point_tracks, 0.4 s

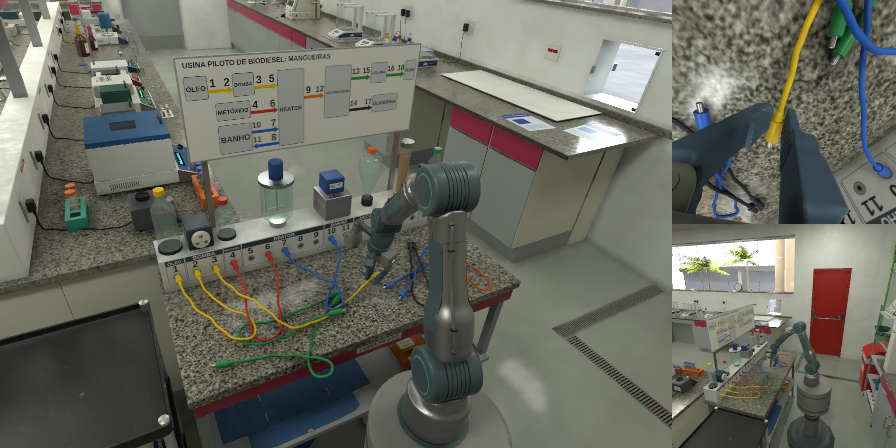R 112 171 1399, -13 73 67, -74 -52 42, 15. Base. Camera 962, 4 -83 -55
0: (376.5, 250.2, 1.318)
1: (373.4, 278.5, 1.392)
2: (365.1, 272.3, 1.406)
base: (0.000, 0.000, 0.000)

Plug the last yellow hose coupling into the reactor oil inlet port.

0: (387.9, 266.1, 1.244)
1: (384.1, 293.6, 1.321)
2: (379.6, 289.4, 1.331)
